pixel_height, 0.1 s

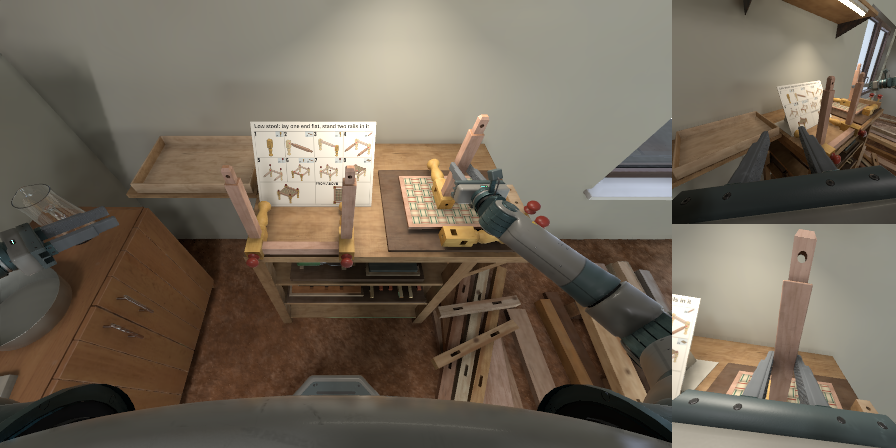R 387 576 628, 0 26 97, 100 0 0, 36. L -558 520 391, 61 24 75, 79 -16 -59, 54. Base. Head 0 54. Camera 794, 0 81 58, 100 0 0

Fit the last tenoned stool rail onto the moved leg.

R460166218500500500518 L105216273 B500500500
